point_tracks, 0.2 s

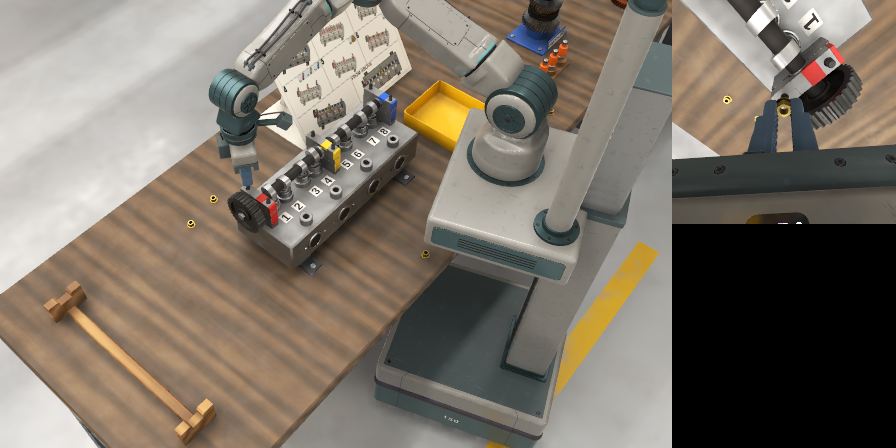R -181 -97 1441, 0 60 80, 23 78 -58, 12. Base. Camera 1312, 0 -61 -80
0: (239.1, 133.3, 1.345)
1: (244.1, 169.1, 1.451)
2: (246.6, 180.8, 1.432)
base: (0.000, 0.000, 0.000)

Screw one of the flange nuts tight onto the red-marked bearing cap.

0: (239.8, 135.3, 1.349)
1: (245.0, 171.9, 1.453)
2: (247.0, 181.4, 1.438)
